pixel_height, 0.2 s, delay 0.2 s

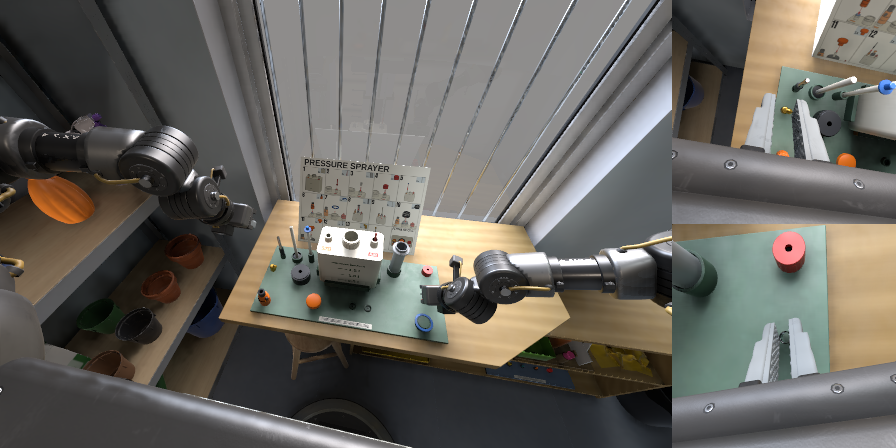R 277 644 329, -1 85 52, 100 0 1, 12. L -234 450 423, 9 85 51, 98 0 -18, 19. Base. Camera 686, 0 73 68, 100 0 0

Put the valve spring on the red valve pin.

R426275110500496500497 L246223236 B500500500
